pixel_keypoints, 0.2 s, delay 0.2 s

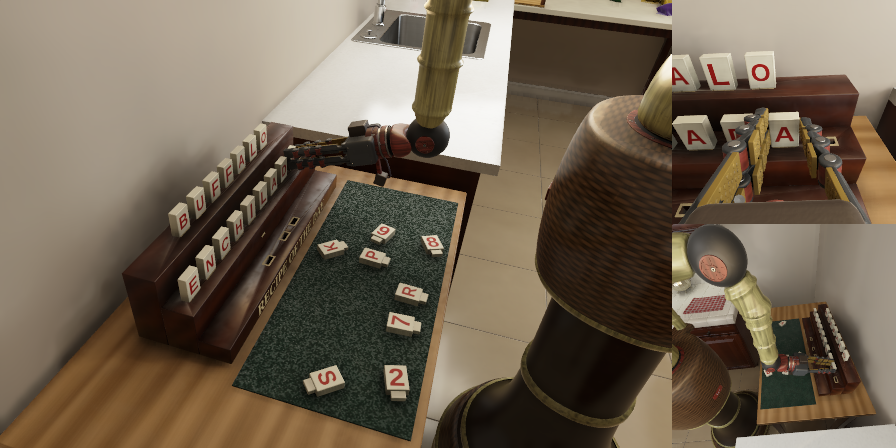R -78 -151 1067, -92 6 39, 29 -56 78, 33. Camera 645, 5 -80 -60

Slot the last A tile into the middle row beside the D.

R515383500456405495468383506
